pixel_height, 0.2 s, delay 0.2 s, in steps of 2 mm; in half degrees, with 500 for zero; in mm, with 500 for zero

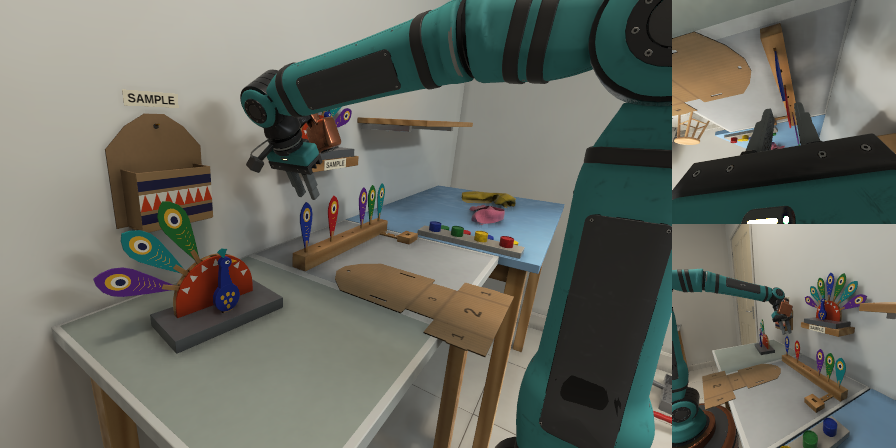R -58 167 786, 30 86 42, -82 0 58, 30. Camera 1150, 1 29 96, 100 -4 0

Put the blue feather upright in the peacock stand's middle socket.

R306200481501501500500
